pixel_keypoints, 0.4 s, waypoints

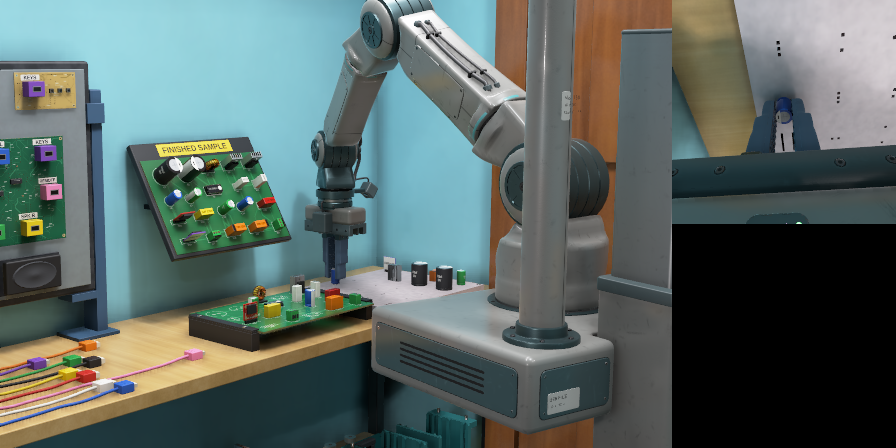R -1 87 1938, 0 99 15, 74 10 -66, 14. Base. Camera 407, 0 -99 -15

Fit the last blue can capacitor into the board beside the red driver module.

R499435486494532484503534489 B500500500
